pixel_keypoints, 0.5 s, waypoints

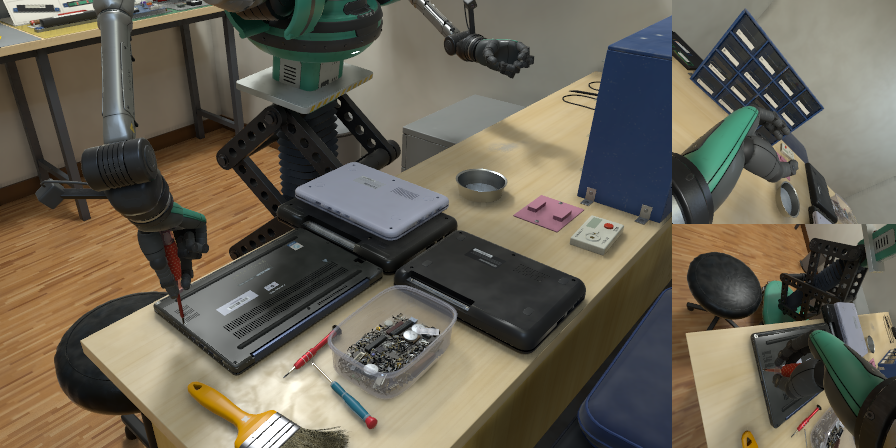R -221 83 836, 15 93 32, 5 -33 94, 9, tips 16 33 124, 24 59 125, 6 56 125, -10 43 56, -22 42 51. L 374 -357 1317, -19 52 -83, -98 -5 20, 42, tips 15 -18 124, 23 -75 126, 6 -75 125, -10 -40 66, -21 -39 60. Base. Camera 584, -2 -86 -51

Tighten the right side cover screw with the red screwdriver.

R324466504337594507345585497t502516495i498491497m500496498r500500500l500500500 L667232500653255500686255499t500500500i500500500m500500500r500500500l500500500 B500500500
